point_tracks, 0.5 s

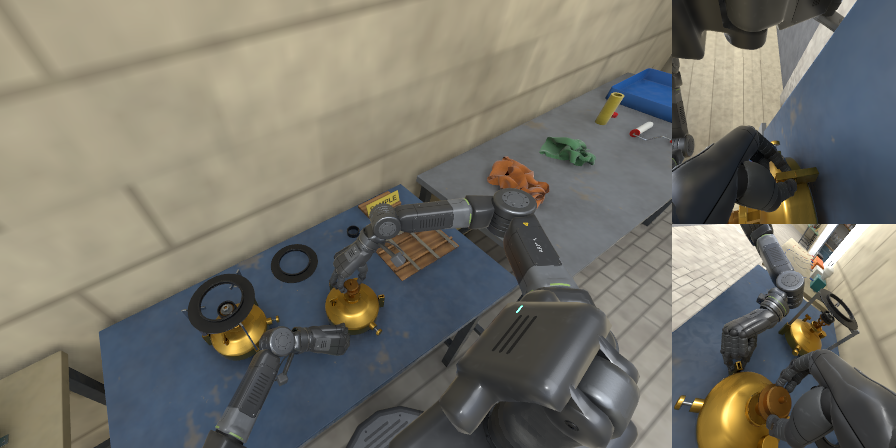R 42 169 890, 6 67 74, -91 33 -23, 36, tips 16 22 124, 24 71 126, 6 74 125, -10 41 57, -21 40 52. L 17 321 913, 34 -1 94, -92 -20 33, 0, tips 15 -37 124, 16 -58 125, 7 -45 63, -10 -43 56, -22 -41 51. Base. Camera 939, -5 -67 -74
0: (348.9, 257.6, 0.802)
1: (358.8, 279.1, 0.896)
2: (341.0, 286.5, 0.883)
3: (0.016, 0.022, 0.124)
4: (0.024, 0.071, 0.126)
5: (0.006, 0.074, 0.125)
6: (-0.010, 0.041, 0.057)
7: (-0.021, 0.040, 0.052)
10: (325.5, 349.7, 0.800)
11: (337.5, 332.5, 0.916)
12: (343.9, 334.7, 0.910)
13: (0.015, -0.037, 0.124)
14: (0.016, -0.058, 0.125)
15: (0.007, -0.045, 0.063)
16: (-0.010, -0.043, 0.056)
17: (-0.022, -0.041, 0.051)
base: (0.000, 0.000, 0.000)

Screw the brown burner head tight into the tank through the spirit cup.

0: (349.4, 257.5, 0.802)
1: (357.0, 285.0, 0.884)
2: (343.5, 280.6, 0.896)
3: (0.016, 0.033, 0.122)
4: (0.023, 0.066, 0.125)
5: (0.006, 0.067, 0.123)
6: (-0.011, 0.043, 0.056)
7: (-0.021, 0.041, 0.051)
10: (325.5, 349.6, 0.800)
11: (337.5, 332.4, 0.916)
12: (343.9, 334.6, 0.910)
13: (0.016, -0.049, 0.120)
14: (0.018, -0.047, 0.121)
17: (-0.021, -0.040, 0.051)
